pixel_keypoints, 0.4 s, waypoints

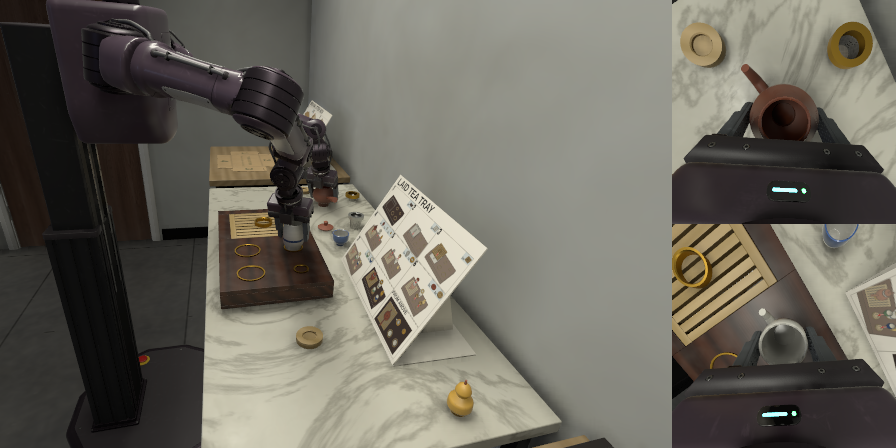R -117 28 1089, 0 73 68, 97 15 -17, 62. L -46 -107 1531, 7 69 72, 94 20 -28, 87. Base. Camera 596, 7 -90 -43

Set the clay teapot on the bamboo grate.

R453463499441509500473517498 L484420499498460500476454498 B500500500
